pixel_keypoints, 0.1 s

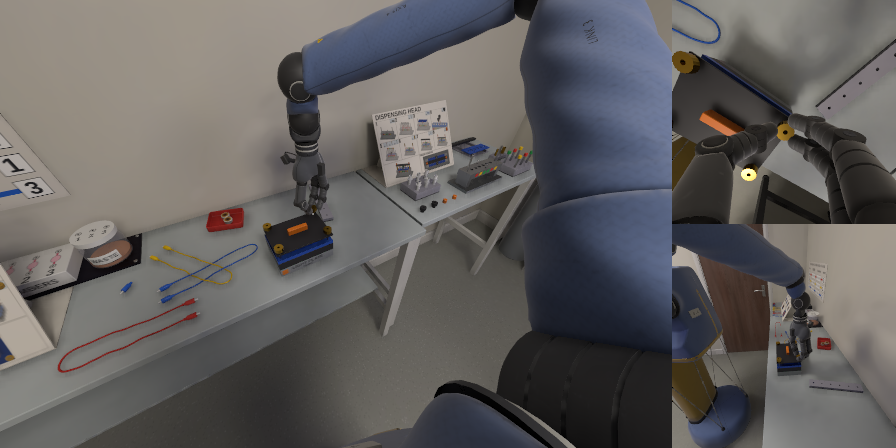R -74 -57 761, 1 75 66, 48 -58 65, 12, tips 0 -20 176, 15 14 178, -15 16 178. Base. Camera 591, 0 -75 -66

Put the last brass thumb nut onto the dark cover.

R472421504473475509477470498t500512496i500494498m500491496 B500500500
